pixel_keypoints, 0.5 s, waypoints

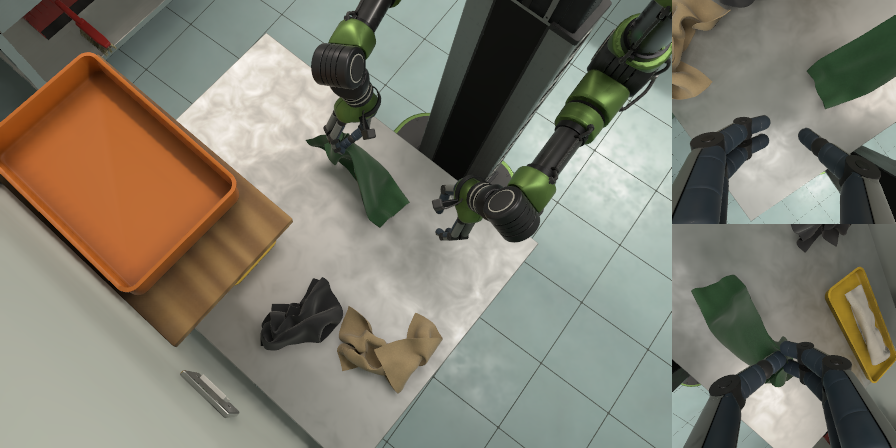R 13 -168 1236, -24 54 80, -89 19 -40, 0, tips 0 -6 145, 12 4 146, -12 5 146. L 224 -9 1235, -29 33 90, -16 -94 30, 31, tips 0 24 145, 12 -23 146, -12 -23 147. Base. Camera 2141, 0 -28 -96

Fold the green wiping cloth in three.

R520320468508383469499382471t500524486i500481490m500480490 L638487487601490485614525495t500500500i500500500m500500500 B500500500
